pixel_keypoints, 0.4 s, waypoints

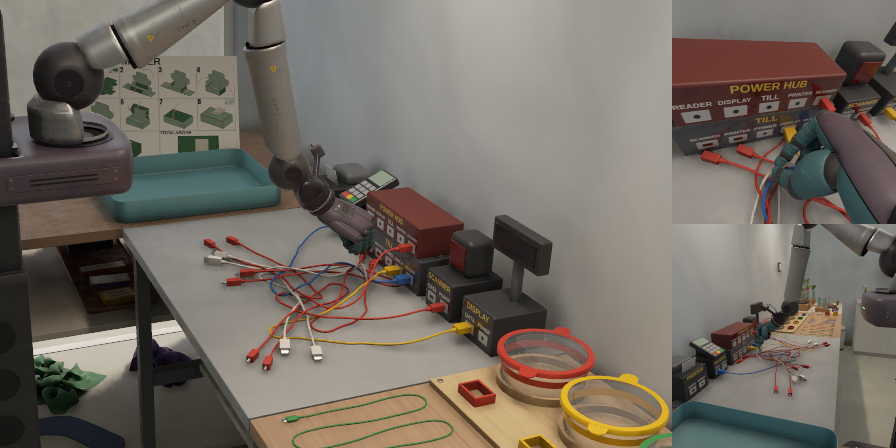R 39 48 1930, 6 71 71, 97 11 -20, 0, tips 15 40 124, 16 53 126, 6 43 71, -10 41 63, -21 39 57. Base. Camera 799, 4 -93 -36

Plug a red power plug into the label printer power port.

R514459535517521534528524531t500492500i499508500m500500504r500500503l500499502
